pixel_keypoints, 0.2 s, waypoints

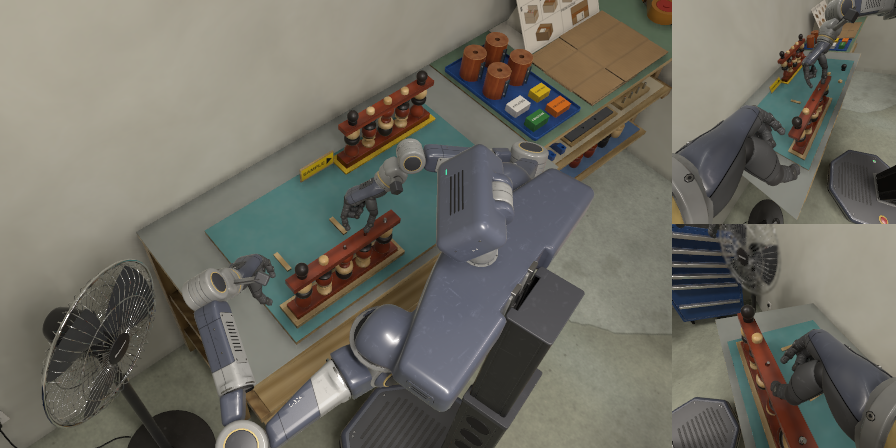R 55 7 1711, -6 85 52, -99 -11 6, 19, tips 15 23 124, 15 71 126, 7 43 74, -10 41 66, -22 39 59. L -148 141 1480, 40 54 74, -5 82 -57, 35, tips 15 -13 124, 15 -82 125, 6 -43 74, -10 -40 66, -21 -39 60. Base. Camera 1650, 1 -57 -82

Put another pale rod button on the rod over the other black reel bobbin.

R524442500526504500514502500t500500500i500500500m500500500r500500500l500500500 L406553500431610499435574502t500501500i500500500m500500500r500500500l500500500 B499500440
